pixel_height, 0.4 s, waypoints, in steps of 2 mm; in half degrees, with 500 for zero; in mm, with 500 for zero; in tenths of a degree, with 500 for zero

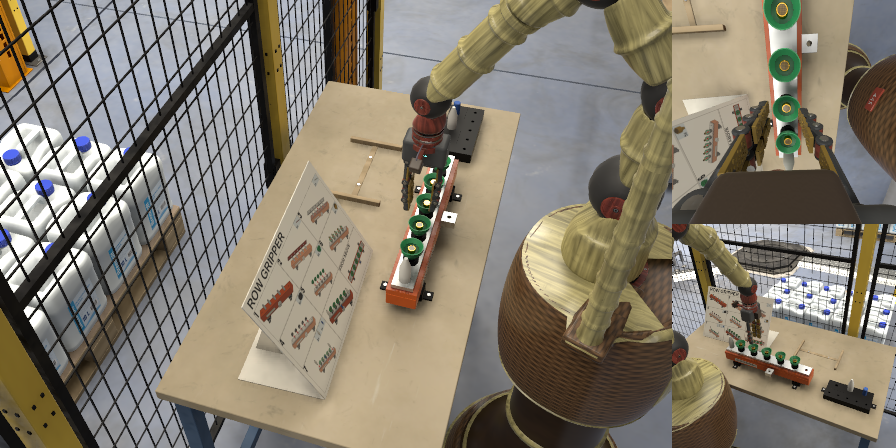R 163 1117 1141, -1 100 -1, 95 1 -31, 42. Base. Camera 2136, -2 72 69, 100 2 0

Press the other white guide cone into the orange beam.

R432163503502500499500 B500500500
